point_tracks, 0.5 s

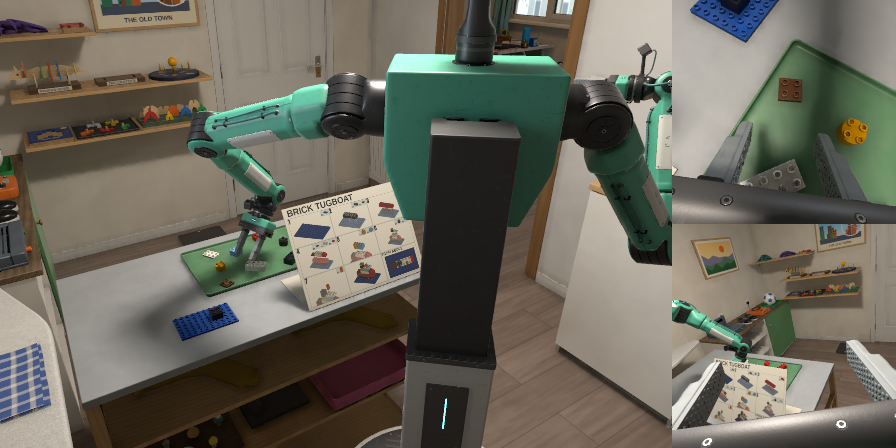R 619 -355 1336, -86 -16 48, 50 -38 77, 110. L -284 93 1620, -37 92 -8, -79 -27 56, 56. Base. Camera 1700, -1 -89 -46
0: (627.0, 87.1, 1.278)
1: (570.6, 90.3, 1.286)
2: (577.9, 81.5, 1.387)
10: (259.3, 217.2, 1.630)
11: (236.3, 248.9, 1.642)
12: (253.0, 256.3, 1.599)
base: (0.000, 0.000, 0.000)

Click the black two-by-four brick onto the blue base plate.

0: (627.2, 87.3, 1.278)
1: (570.7, 90.4, 1.286)
2: (578.1, 81.6, 1.387)
10: (287.8, 209.0, 1.721)
11: (265.9, 240.0, 1.710)
12: (285.3, 245.1, 1.678)
